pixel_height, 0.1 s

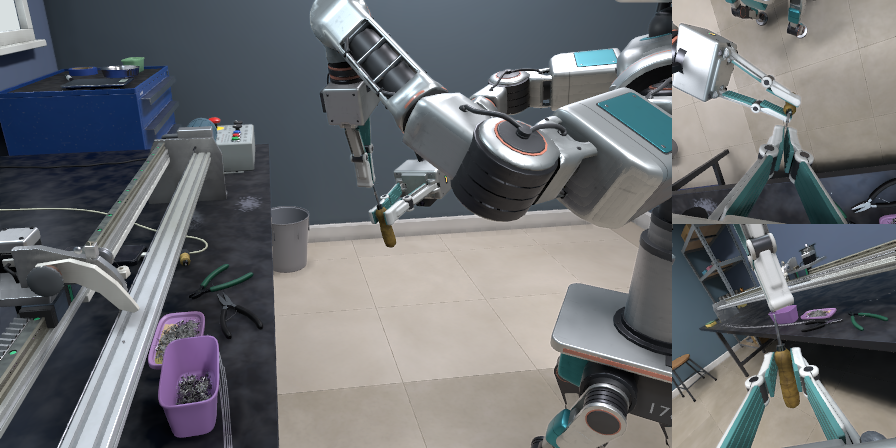R 82 361 894, -58 18 -79, -78 17 61, 20. L 47 287 886, 15 97 21, -35 25 -90, 2. Camera 468, -1 39 92, 100 2 0

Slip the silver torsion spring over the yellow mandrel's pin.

R384213107500500500480 L365177179500500500499
